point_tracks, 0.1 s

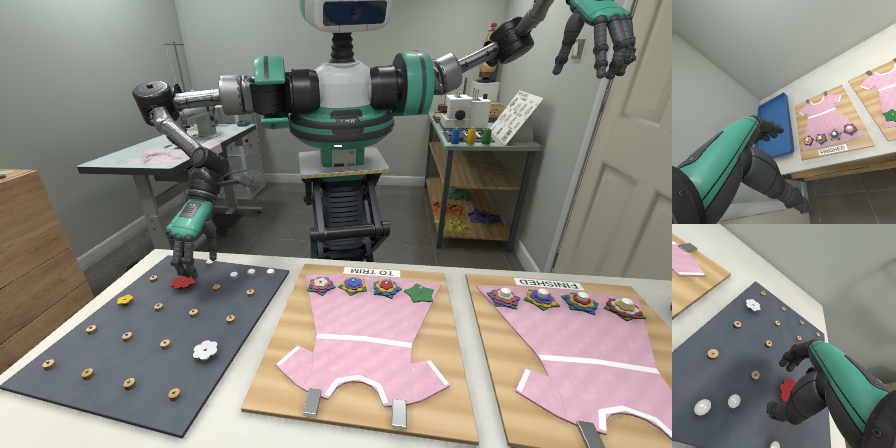R -292 86 733, 3 90 43, -33 42 -85, 56, tips 15 12 125, 24 82 125, 6 83 126, -10 40 66, -21 39 59. L 463 -293 639, 3 89 45, -13 -44 89, 96, tips 15 12 123, 21 -106 124, 4 -106 125, -13 -107 122, -28 -104 102. Base. Camera 1264, -3 -89 -45
0: (189.2, 211.8, 0.681)
1: (212.3, 253.7, 0.765)
2: (188.9, 271.7, 0.700)
3: (0.015, 0.012, 0.125)
4: (0.024, 0.082, 0.125)
5: (0.006, 0.083, 0.126)
6: (-0.010, 0.040, 0.066)
7: (-0.021, 0.039, 0.059)
10: (599.1, -7.1, 0.585)
11: (557.0, 67.7, 0.690)
12: (604.3, 70.0, 0.587)
13: (0.015, 0.012, 0.123)
14: (0.021, -0.106, 0.124)
15: (0.004, -0.106, 0.125)
16: (-0.013, -0.107, 0.122)
17: (-0.028, -0.104, 0.102)
base: (0.000, 0.000, 0.000)

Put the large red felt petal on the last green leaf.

0: (170.9, 215.7, 0.690)
1: (195.6, 256.8, 0.774)
2: (171.0, 274.7, 0.710)
5: (0.006, 0.083, 0.125)
7: (-0.020, 0.039, 0.059)
10: (599.1, -7.2, 0.584)
11: (557.0, 67.7, 0.690)
12: (604.3, 70.0, 0.587)
